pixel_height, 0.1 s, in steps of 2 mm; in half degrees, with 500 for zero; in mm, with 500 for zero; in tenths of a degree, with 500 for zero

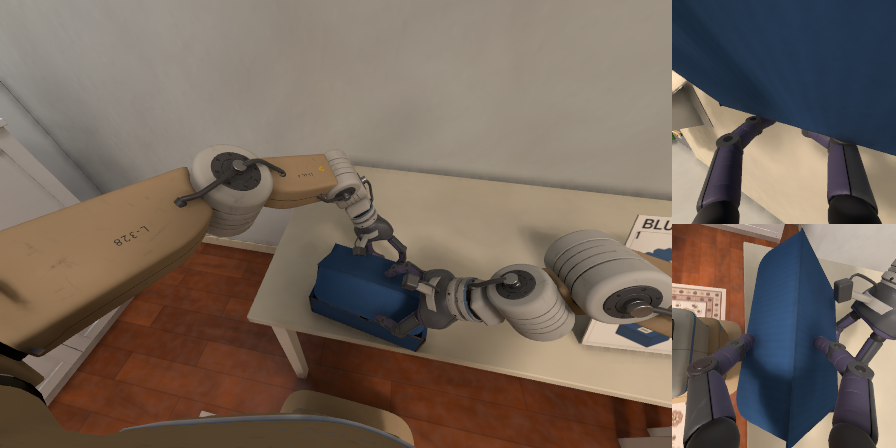R 98 450 222, -54 74 40, 30 -27 92, 70, tips 0 -43 146, 0 43 147. L 143 533 355, 51 84 -21, -77 55 33, 16, tips 0 17 146, 0 -16 147. Base. Camera 1376, 0 74 67, 100 0 0

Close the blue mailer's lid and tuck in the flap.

R388290458490508498481t500507499i500498499 L392262422500500500500t500499500i500500500 B500500500
